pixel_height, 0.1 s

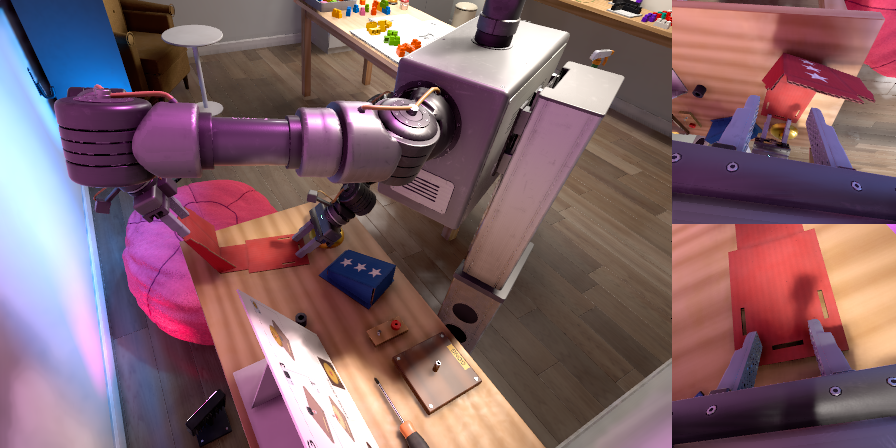R -55 771 711, -70 70 -17, -24 0 97, 50. L -301 604 612, 40 91 11, -30 2 96, 50. Base. Camera 789, 4 69 72, 100 -6 0

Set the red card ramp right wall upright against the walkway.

R298246010501500498500 L173210199486469496500 B500500500
